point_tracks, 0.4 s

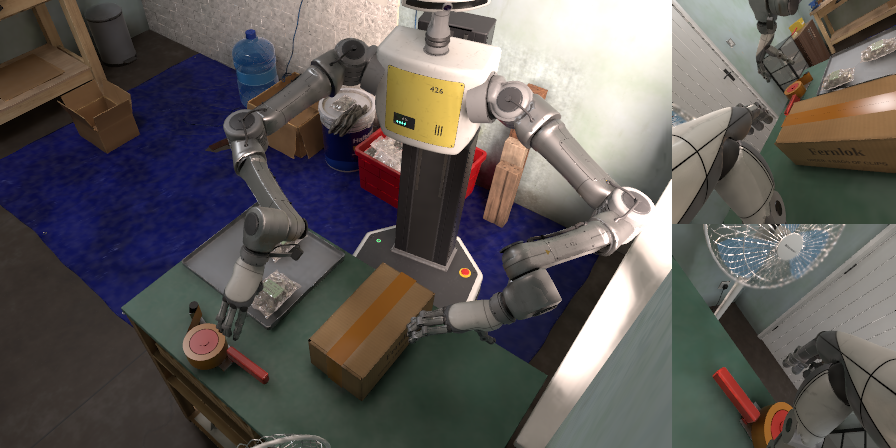R -211 207 1241, -14 61 78, -40 69 -60, 104, tips 9 -10 133, 25 112 135, 7 113 136, -12 113 131. L 251 250 1176, -15 67 73, 99 10 11, 104, tips 6 39 115, 25 -142 112, 6 -143 113, -11 -143 108. Base. Camera 2003, -3 -68 -73
0: (245.4, 285.2, 1.146)
1: (258.0, 291.2, 1.278)
2: (231.5, 333.1, 1.203)
3: (0.009, -0.010, 0.133)
4: (0.025, 0.112, 0.135)
5: (0.007, 0.113, 0.136)
6: (-0.012, 0.113, 0.131)
10: (465.6, 305.5, 1.089)
11: (474.8, 337.7, 1.183)
12: (421.0, 333.7, 1.170)
13: (0.006, 0.039, 0.115)
14: (0.025, -0.142, 0.112)
15: (0.006, -0.143, 0.113)
16: (-0.011, -0.143, 0.108)
base: (0.000, 0.000, 0.000)

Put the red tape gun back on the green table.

done
